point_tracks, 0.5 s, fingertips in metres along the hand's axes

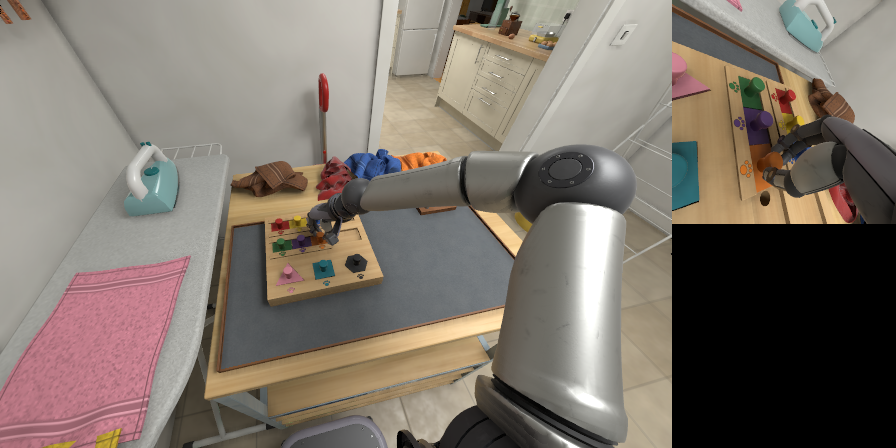R -39 27 637, 0 67 74, -78 -47 42, 13, tips 13 27 104, 20 54 105, 5 52 105, -8 36 47. Base. Head -12 47. Camera 1402, 0 -68 -73
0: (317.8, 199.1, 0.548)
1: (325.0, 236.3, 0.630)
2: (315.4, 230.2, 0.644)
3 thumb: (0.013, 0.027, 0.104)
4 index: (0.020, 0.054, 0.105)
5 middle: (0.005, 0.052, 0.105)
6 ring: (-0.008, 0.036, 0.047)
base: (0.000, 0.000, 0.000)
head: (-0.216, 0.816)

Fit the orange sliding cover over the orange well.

0: (317.8, 199.4, 0.548)
1: (328.1, 238.6, 0.626)
2: (312.3, 228.5, 0.649)
3 thumb: (0.012, 0.015, 0.105)
4 index: (0.020, 0.065, 0.105)
5 middle: (0.005, 0.064, 0.105)
6 ring: (-0.008, 0.035, 0.050)
